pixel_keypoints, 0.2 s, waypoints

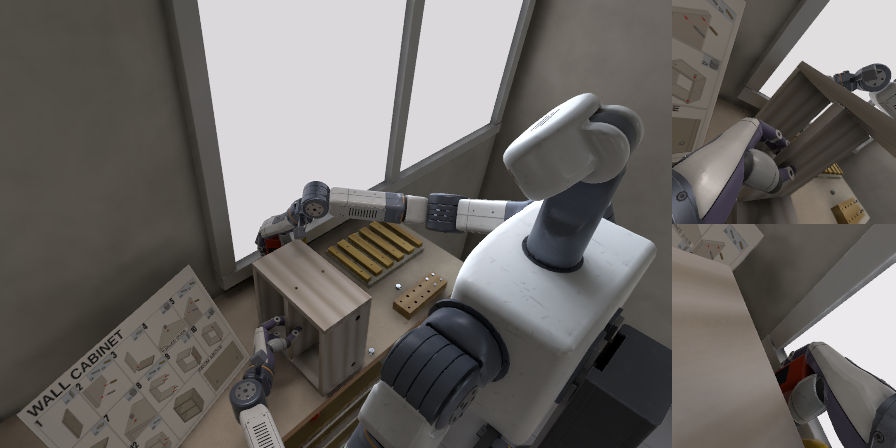R -167 83 1248, -6 76 65, -99 -14 7, 36, tips 16 18 124, 23 68 126, 4 69 126, -12 62 120, -27 87 110. L -103 249 1111, 72 -26 64, 66 51 -54, 11, tips 16 -34 124, 25 -59 126, 7 -59 125, -10 -43 56, -22 -42 51. Base. Camera 1031, 4 -77 -64

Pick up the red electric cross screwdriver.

R436483486445536488430532487t502532491i498475491m501484494r500498500l500499500 L415685502460658505454650500t495480493i497513495m499508496r500500500l500500500 B500500500
